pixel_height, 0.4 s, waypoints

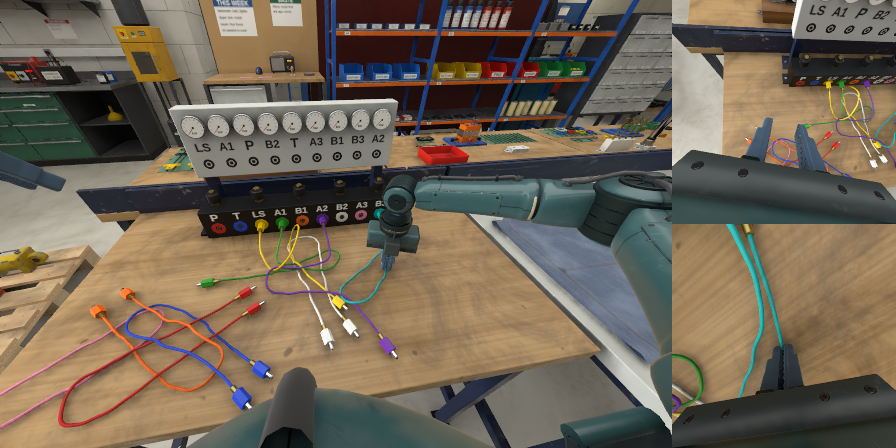R 129 442 379, 0 100 -1, 98 -1 -20, 3. L -424 154 286, 7 83 55, 99 0 -12, 32. Base. Camera 454, 0 63 78, 100 0 0

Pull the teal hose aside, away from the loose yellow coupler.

R441277026499520499497 L037180301 B500500500
